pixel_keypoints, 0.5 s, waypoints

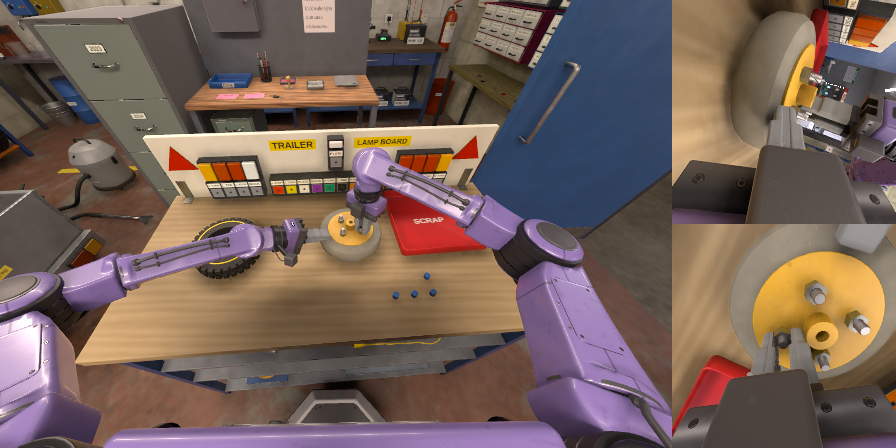R 78 10 653, 0 67 74, -76 -48 43, 16. L -34 31 648, 85 -5 53, 33 -73 -59, 0. Base. Head -1 48. Camera 568, 0 -67 -74

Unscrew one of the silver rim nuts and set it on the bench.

R531459497529515485522496510 L447520506488513507486520507 B500500500
